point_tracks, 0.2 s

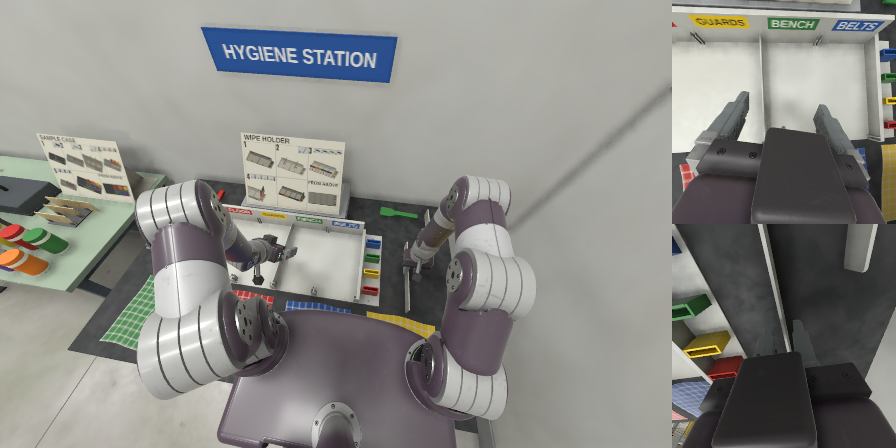R 287 180 868, 0 58 81, 99 12 -9, 26. L -194 80 789, 20 -1 98, 94 29 -19, 94. Base. Camera 875, 0 -58 -82
0: (418.3, 255.0, 0.770)
1: (402.9, 268.6, 0.870)
2: (415.2, 270.3, 0.865)
10: (262.2, 249.8, 0.672)
11: (294.6, 250.7, 0.778)
12: (265.8, 240.7, 0.800)
base: (0.000, 0.000, 0.000)

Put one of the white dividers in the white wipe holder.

0: (416.7, 257.2, 0.786)
1: (401.9, 270.4, 0.886)
2: (413.5, 272.0, 0.882)
10: (264.6, 261.3, 0.675)
11: (296.4, 265.4, 0.778)
12: (269.1, 252.8, 0.805)
